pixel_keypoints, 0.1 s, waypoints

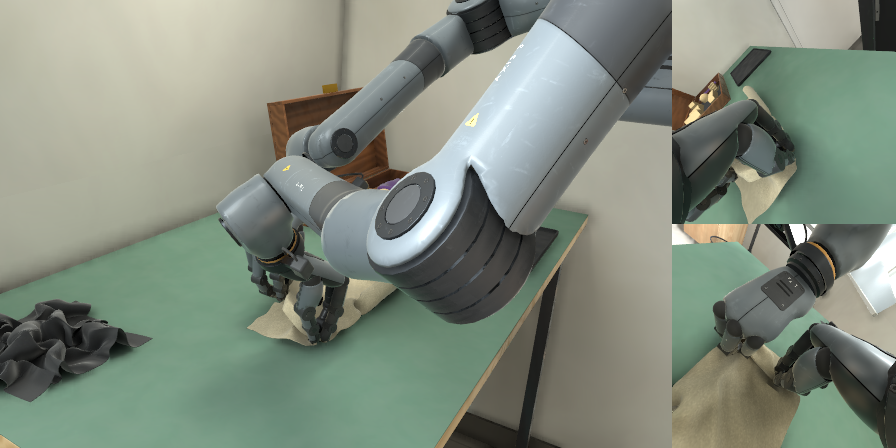R -86 98 877, -4 94 35, -56 27 -79, 0, tips 16 37 124, 24 50 125, 6 50 125, -14 43 56. L -22 153 827, -4 94 34, -71 21 -67, 0, tips 17 -35 123, 24 -49 124, 6 -46 124, -14 -42 56. Base. Camera 1224, 4 -94 -34

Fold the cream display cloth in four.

R442485501t505532485i499483492m500486491r500500500 L487543500480662500490655500t503473489i499513494m500512492r500500500 B500500500
